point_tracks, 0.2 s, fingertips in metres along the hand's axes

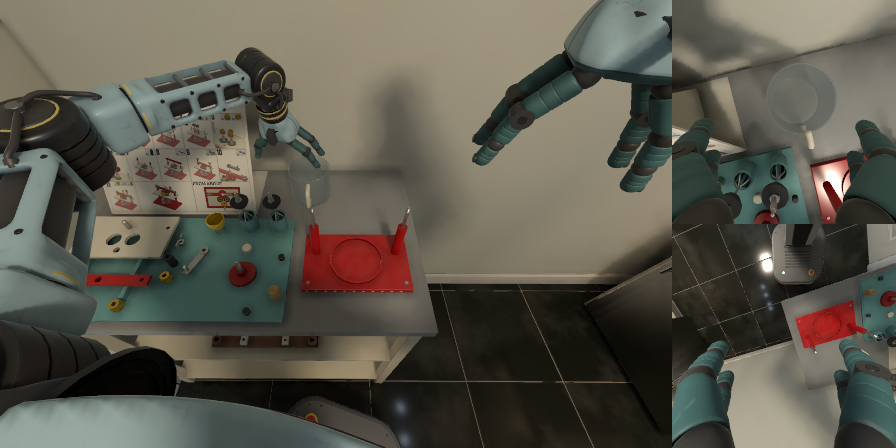R 219 -70 266, 0 63 78, -95 -23 19, 112, tips 19 -66 131, 19 66 131, -19 66 131, -19 -66 131. L -118 -175 667, 7 39 92, 97 19 -15, 112, tips 19 78 123, 19 -77 124, -19 -77 124, -19 77 124. Base. Camera 584, 0 -63 -78
0: (670.5, 0.5, 0.173)
1: (629.1, 166.0, 0.254)
2: (483.5, 141.9, 0.279)
3 thumb: (0.019, -0.066, 0.131)
4 index: (0.019, 0.066, 0.131)
5 middle: (-0.019, 0.066, 0.131)
6 ring: (-0.019, -0.066, 0.131)
10: (275.2, 117.6, 0.557)
11: (313.3, 157.6, 0.657)
12: (264.1, 149.8, 0.677)
13 thumb: (0.019, 0.078, 0.123)
14 index: (0.019, -0.077, 0.124)
15 middle: (-0.019, -0.077, 0.124)
16 ring: (-0.019, 0.077, 0.124)
base: (0.000, 0.000, 0.000)

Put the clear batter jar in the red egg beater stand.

0: (670.9, 0.4, 0.173)
1: (629.2, 166.1, 0.254)
2: (483.6, 141.9, 0.279)
10: (292.8, 126.3, 0.598)
11: (326.5, 160.5, 0.701)
12: (279.7, 153.1, 0.720)
13 thumb: (0.019, 0.067, 0.128)
14 index: (0.019, -0.059, 0.131)
15 middle: (-0.019, -0.059, 0.131)
16 ring: (-0.019, 0.059, 0.131)
